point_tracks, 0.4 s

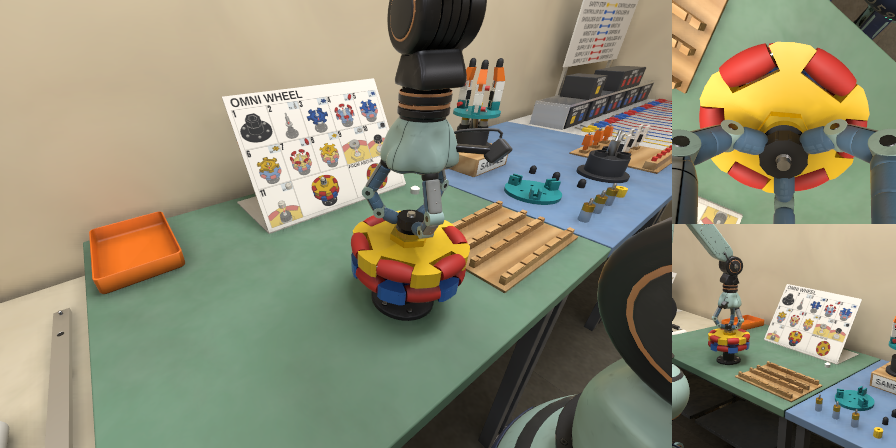R 106 1 456, 2 86 51, -76 35 -55, 31, tips 0 -23 132, 21 11 132, -20 12 132. Base. Camera 376, -2 -86 -51
0: (418.8, 139.7, 0.394)
1: (420.5, 217.7, 0.470)
2: (397.7, 230.2, 0.442)
3: (0.000, -0.023, 0.132)
4: (0.021, 0.011, 0.132)
5: (-0.020, 0.012, 0.132)
base: (0.000, 0.000, 0.000)

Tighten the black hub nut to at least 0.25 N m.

0: (419.4, 139.0, 0.395)
1: (422.6, 224.5, 0.452)
2: (396.6, 221.9, 0.460)
3: (0.000, -0.011, 0.124)
4: (0.002, 0.001, 0.118)
5: (-0.002, 0.001, 0.118)
